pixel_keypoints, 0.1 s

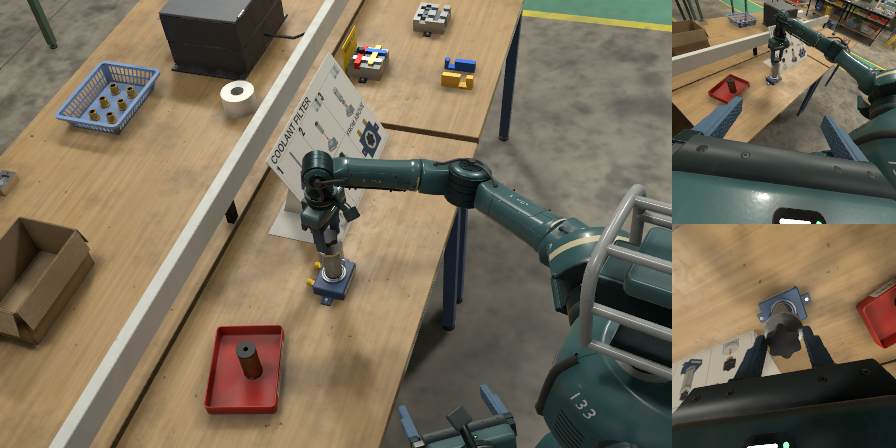R -17 31 1619, 9 67 74, -49 68 -55, 50. L 154 255 1035, -18 -35 92, 97 -22 11, 110. Base. Camera 1390, -9 -66 -75

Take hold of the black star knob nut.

R485463500497508497486531504
